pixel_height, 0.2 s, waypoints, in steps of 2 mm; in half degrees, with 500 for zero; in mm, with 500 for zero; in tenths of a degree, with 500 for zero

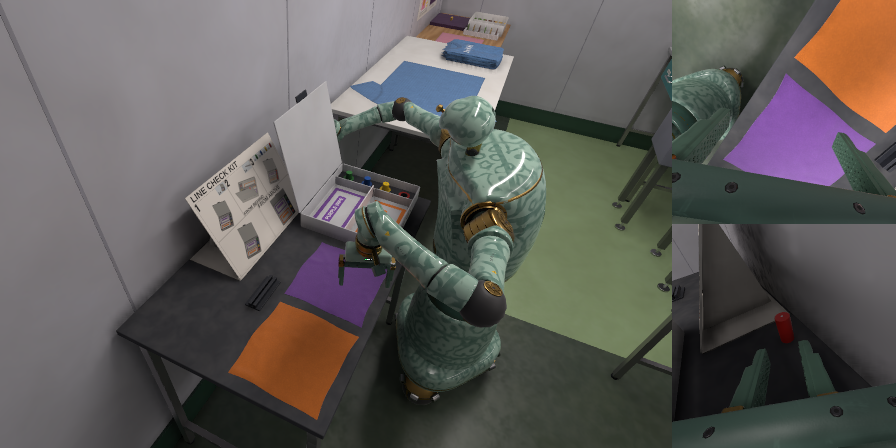R -99 895 1381, -68 34 -65, -69 -1 72, 32. L 122 808 692, 2 100 -1, -100 2 3, 110. Base. Camera 1765, 4 66 75, 100 -6 0

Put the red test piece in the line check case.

R291165430494501506500 L364280478 B500500500
